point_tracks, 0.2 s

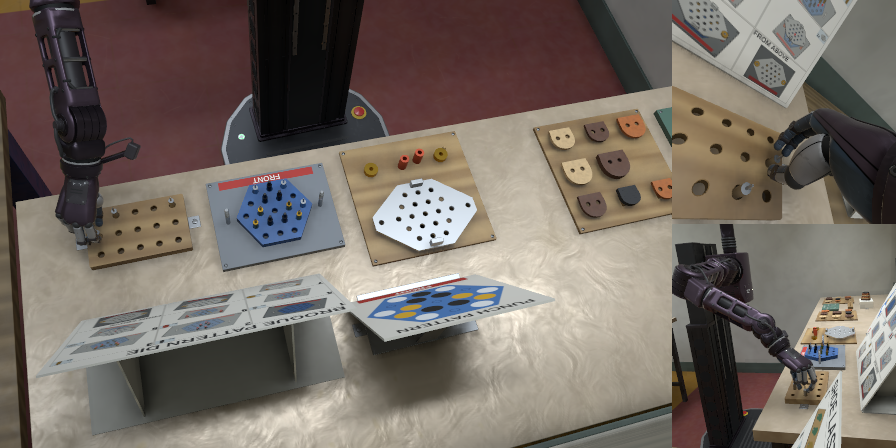R -424 10 1132, -10 49 86, -11 86 -50, 18, tips 13 24 104, 20 54 105, 5 55 105, -8 34 55, -18 33 50. Base. Camera 1908, 9 -42 -90
0: (77.8, 192.0, 1.028)
1: (98.1, 219.3, 1.142)
2: (91.6, 237.9, 1.122)
3: (0.013, 0.024, 0.104)
4: (0.020, 0.054, 0.105)
5: (0.005, 0.055, 0.105)
6: (-0.008, 0.034, 0.055)
7: (-0.018, 0.033, 0.050)
base: (0.000, 0.000, 0.000)

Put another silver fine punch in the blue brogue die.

0: (79.0, 193.6, 1.034)
1: (98.8, 220.8, 1.148)
2: (92.3, 239.2, 1.128)
4: (0.020, 0.055, 0.105)
